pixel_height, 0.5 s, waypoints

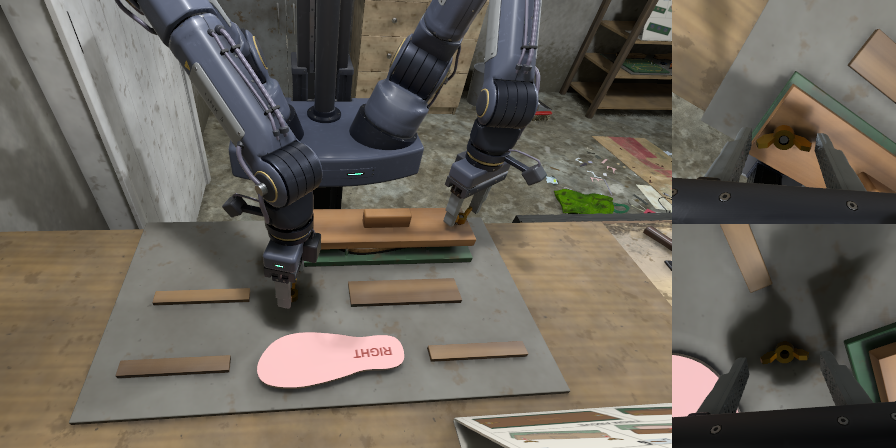R -46 524 403, 0 100 0, 20 0 98, 70. L 273 485 555, -1 100 0, -82 -1 -57, 62. Base. Camera 578, 4 69 72, 100 -6 0

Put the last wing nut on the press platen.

R290288032500498500500 L462211093 B500500500
